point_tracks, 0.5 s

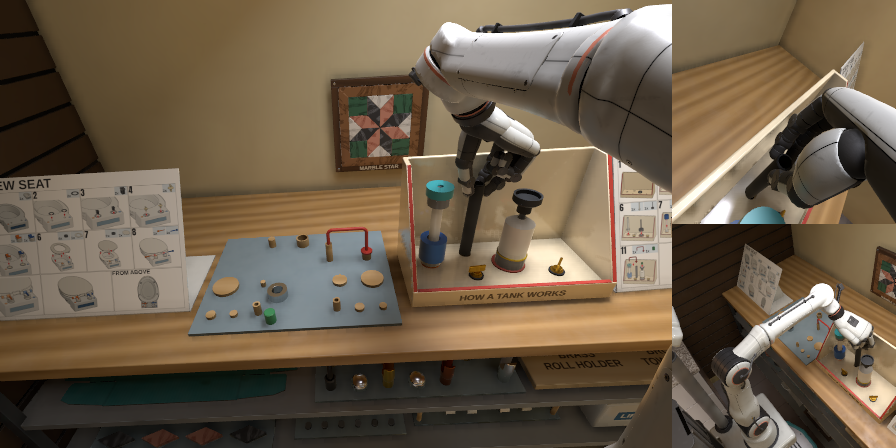R 287 -78 687, 2 74 67, 94 -24 23, 13, tips 21 48 176, 33 81 177, 8 85 177, -14 61 79, -31 59 72. Base. Camera 531, -5 -84 -54
0: (493.4, 130.3, 0.606)
1: (469.1, 186.6, 0.683)
2: (482.9, 183.1, 0.690)
3: (0.021, 0.048, 0.176)
4: (0.033, 0.081, 0.177)
5: (0.008, 0.085, 0.177)
6: (-0.014, 0.061, 0.079)
7: (-0.031, 0.059, 0.072)
base: (0.000, 0.000, 0.000)

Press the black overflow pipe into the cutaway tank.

0: (494.0, 126.5, 0.602)
1: (472.3, 182.9, 0.680)
2: (480.7, 180.8, 0.685)
3: (0.025, 0.081, 0.163)
4: (0.030, 0.065, 0.171)
5: (0.007, 0.067, 0.168)
6: (-0.014, 0.062, 0.078)
